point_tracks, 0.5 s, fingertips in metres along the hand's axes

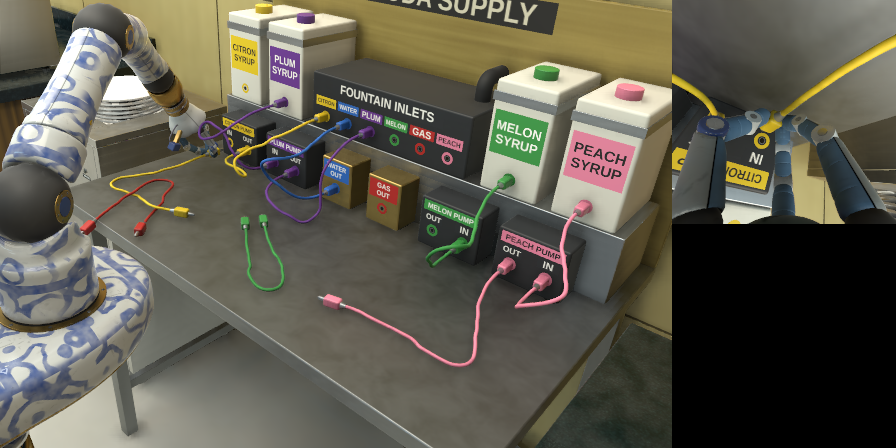R -330 -190 1544, 28 56 78, -74 -40 55, 8, tips 0 -26 145, 5 2 147, -5 1 146. Base. Camera 648, 4 -87 -49
0: (183.4, 115.8, 1.450)
1: (209.2, 150.3, 1.536)
2: (202.4, 146.7, 1.551)
3 thumb: (0.000, -0.026, 0.145)
4 index: (0.005, 0.002, 0.147)
5 middle: (-0.005, 0.001, 0.146)
base: (0.000, 0.000, 0.000)

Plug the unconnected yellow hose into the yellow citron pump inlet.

0: (189.4, 109.1, 1.455)
1: (213.9, 146.7, 1.537)
2: (200.8, 140.9, 1.560)
3 thumb: (0.000, -0.001, 0.132)
4 index: (-0.028, -0.017, 0.114)
5 middle: (0.027, -0.016, 0.115)
